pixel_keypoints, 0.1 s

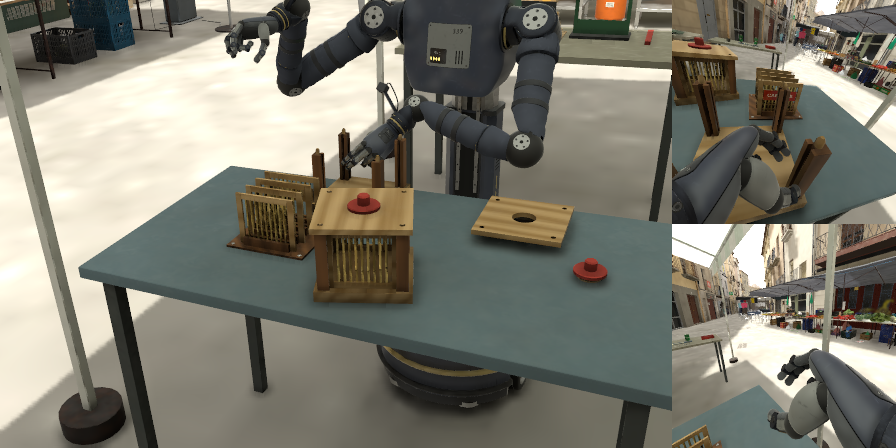R -227 -427 1808, -14 92 -36, -95 -24 -23, 42, tips 15 18 124, 24 75 125, 7 75 126, -10 40 66, -22 39 60. L 41 -172 1929, -65 53 55, 36 -42 83, 42, tips 15 -18 124, 23 -75 126, 6 -75 125, -10 -41 62, -22 -40 56. Base. Camera 783, -5 -90 -44

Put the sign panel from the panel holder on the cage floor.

R416184501420250504394237502m500500500r500500499l501500499 L543352476514386473507396478t500493500i500505500m500505500r500501504l501502504 B500500500
